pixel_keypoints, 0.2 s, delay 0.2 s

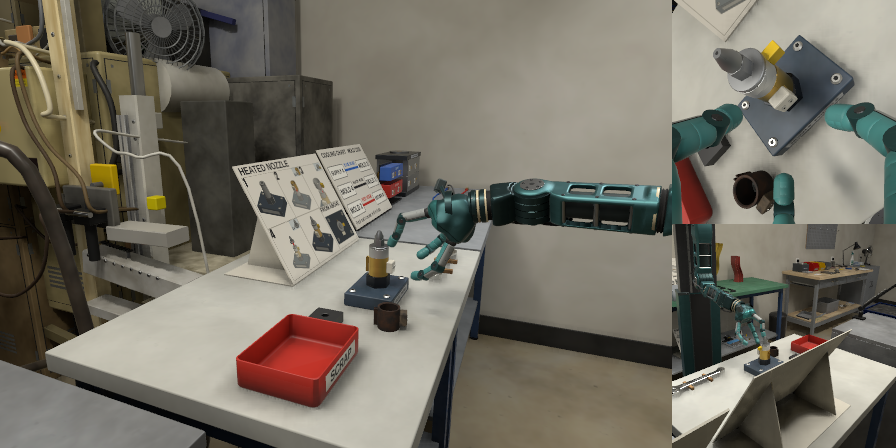R 150 63 852, -57 63 53, 77 64 6, 73, tips 0 -45 153, 39 22 153, -38 22 153. Base. Camera 369, 0 -97 -24

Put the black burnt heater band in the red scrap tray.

R599488452540543442586584434t500500500i501500500m501499500
